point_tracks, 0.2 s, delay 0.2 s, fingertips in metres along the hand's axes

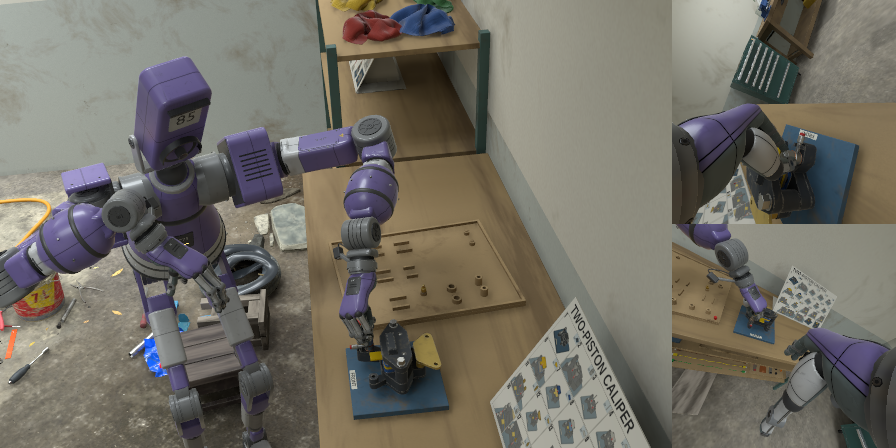R -273 140 1499, 8 83 55, 94 11 -31, 96, tips 15 -12 123, 21 106 124, 4 106 125, -13 107 122. L 68 242 1622, 40 87 30, 50 -48 72, 2, tips 20 -35 123, 15 -61 125, 6 -44 71, -10 -40 62. Base. Camera 2014, -7 -83 -55
0: (184.3, 244.6, 1.432)
1: (170.0, 290.0, 1.517)
2: (222.5, 298.4, 1.481)
3 thumb: (0.015, -0.012, 0.123)
4 index: (0.021, 0.106, 0.124)
5 middle: (0.004, 0.106, 0.125)
6 ring: (-0.013, 0.107, 0.122)
10: (344.7, 289.3, 1.586)
11: (369.5, 333.6, 1.630)
12: (364.6, 339.6, 1.614)
13 thumb: (0.020, -0.035, 0.123)
14 index: (0.015, -0.061, 0.125)
15 middle: (0.006, -0.044, 0.071)
16 ring: (-0.010, -0.040, 0.062)
base: (0.000, 0.000, 0.000)

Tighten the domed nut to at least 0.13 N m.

0: (184.2, 244.7, 1.432)
1: (169.9, 290.1, 1.517)
2: (222.3, 298.5, 1.481)
10: (350.6, 284.5, 1.597)
11: (370.0, 334.2, 1.628)
12: (362.8, 338.3, 1.618)
13 thumb: (0.017, -0.060, 0.113)
14 index: (0.022, -0.031, 0.111)
15 middle: (0.006, -0.044, 0.067)
16 ring: (-0.010, -0.040, 0.058)
